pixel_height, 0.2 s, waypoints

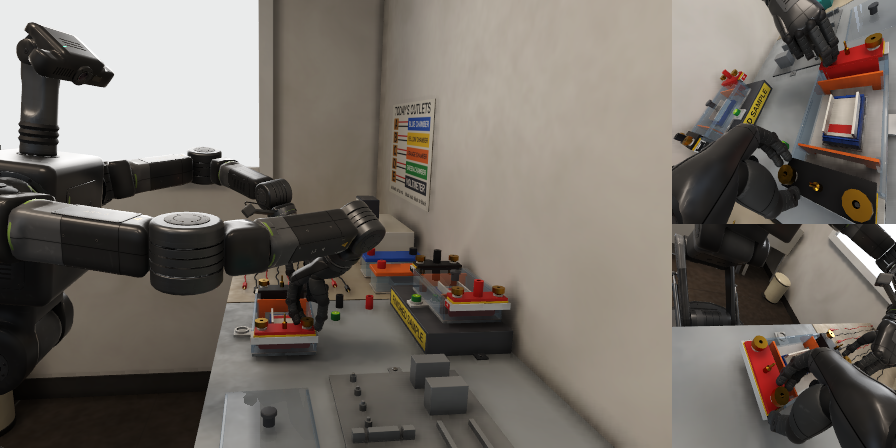R -43 362 893, 0 100 0, -73 0 68, 33, tips 14 22 124, 23 70 125, 6 71 125, -10 40 66, -22 39 59. L -76 362 1136, 0 100 0, -79 0 61, 33, tips 15 -23 124, 23 -71 125, 6 -71 125, -10 -40 66, -22 -40 59. Base. Camera 442, 0 19 98, 100 -3 0

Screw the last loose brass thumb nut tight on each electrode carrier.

R307319080500500500489t501508500i500492500m500492500r500500501l500500500 L299279080500500500501t500500500i500500500m500500500r500500500l500500500 B500500500
